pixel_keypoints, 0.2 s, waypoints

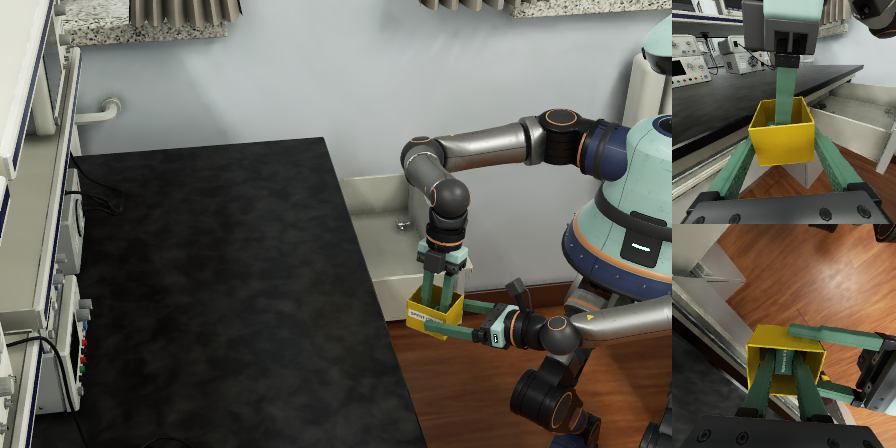R 180 161 1775, -8 91 41, 85 28 -45, 25. L 193 166 1773, -82 -11 56, 54 -45 71, 70. Camera 1306, 0 -84 -54

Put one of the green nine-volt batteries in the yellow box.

R605548503592633500601637506 L663649500614616499593652501
